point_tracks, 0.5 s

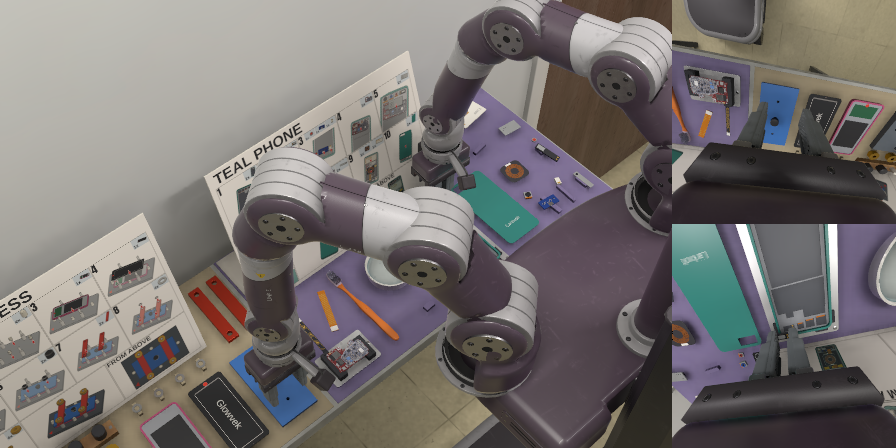R 189 -54 1708, 5 59 81, -81 50 -31, 15. L -79 251 1442, 4 58 81, -78 53 -35, 45. Base. Camera 1401, -4 -59 -81
0: (440.2, 150.8, 1.611)
1: (445.2, 188.8, 1.713)
2: (430.3, 198.2, 1.702)
10: (277.3, 347.8, 1.345)
11: (267.4, 397.1, 1.431)
12: (300.6, 372.5, 1.453)
base: (0.000, 0.000, 0.000)

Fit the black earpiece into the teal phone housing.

0: (434.2, 155.5, 1.616)
1: (437.9, 193.6, 1.718)
2: (425.0, 202.5, 1.707)
10: (277.5, 347.6, 1.345)
11: (267.5, 396.9, 1.431)
12: (300.8, 372.3, 1.453)
